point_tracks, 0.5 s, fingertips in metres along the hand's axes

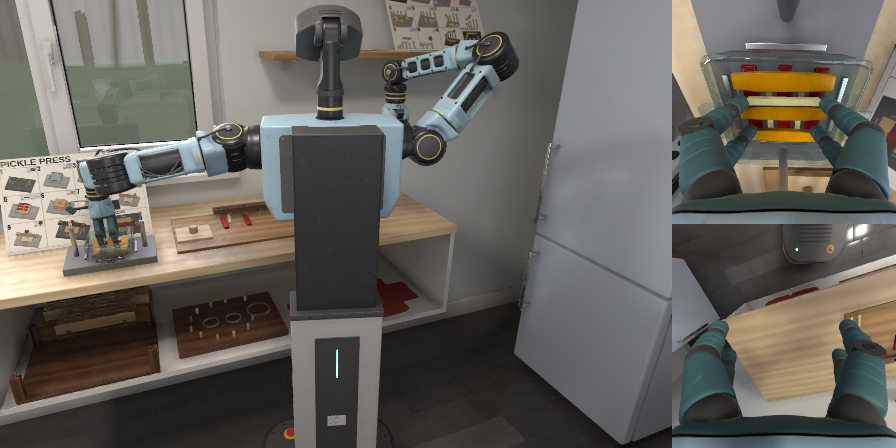R 175 -239 1470, -1 92 38, -100 3 -9, 112, tips 19 -66 131, 19 66 131, -19 66 131, -19 -66 131. L -679 47 1430, 4 92 40, -39 -35 85, 72, tips 19 44 131, 19 -44 131, -19 -40 131, -19 39 131. Base. Camera 656, 1 -92 -38
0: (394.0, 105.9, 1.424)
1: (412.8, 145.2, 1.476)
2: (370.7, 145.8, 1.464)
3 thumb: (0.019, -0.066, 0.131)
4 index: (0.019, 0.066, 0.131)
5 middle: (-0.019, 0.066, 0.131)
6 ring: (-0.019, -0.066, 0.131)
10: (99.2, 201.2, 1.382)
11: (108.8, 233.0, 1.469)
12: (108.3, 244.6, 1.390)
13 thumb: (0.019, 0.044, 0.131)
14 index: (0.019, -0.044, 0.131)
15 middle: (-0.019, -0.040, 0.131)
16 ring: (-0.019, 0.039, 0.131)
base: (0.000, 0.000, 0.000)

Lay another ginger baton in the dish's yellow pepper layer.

0: (394.1, 105.9, 1.424)
1: (412.9, 145.3, 1.475)
2: (370.8, 145.8, 1.464)
10: (99.7, 203.8, 1.384)
11: (109.2, 235.0, 1.473)
12: (108.7, 247.4, 1.391)
13 thumb: (0.019, 0.047, 0.131)
14 index: (0.019, -0.048, 0.131)
15 middle: (-0.019, -0.044, 0.131)
16 ring: (-0.019, 0.043, 0.131)
